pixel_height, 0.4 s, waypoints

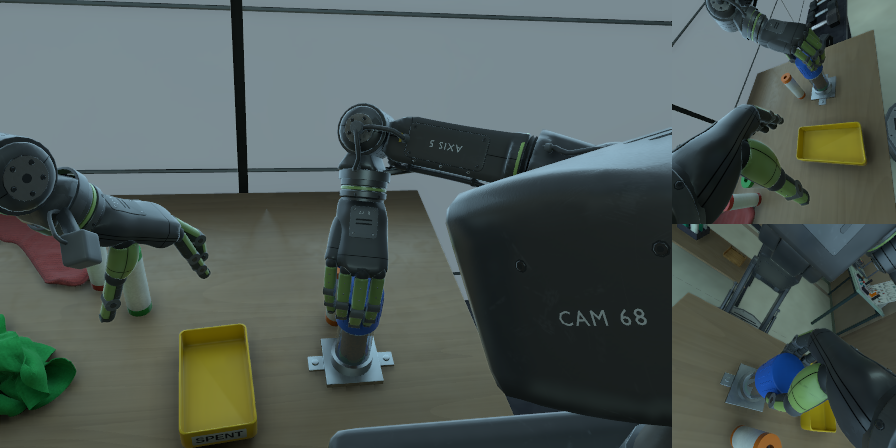R 77 531 504, -1 100 0, -3 0 -100, 53, tips 17 14 125, 21 82 125, 3 82 125, -13 76 122, -28 78 109. L -174 465 440, 0 100 0, -74 0 -67, 96, tips 15 12 123, 21 -106 124, 4 -106 125, -13 -107 122, -28 -104 102. Base. Camera 671, 5 63 78, 100 -8 0

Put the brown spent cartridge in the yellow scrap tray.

R361298140500399499485t499526495i499485498m501491499r500500500l500500500 L156288206 B500500500
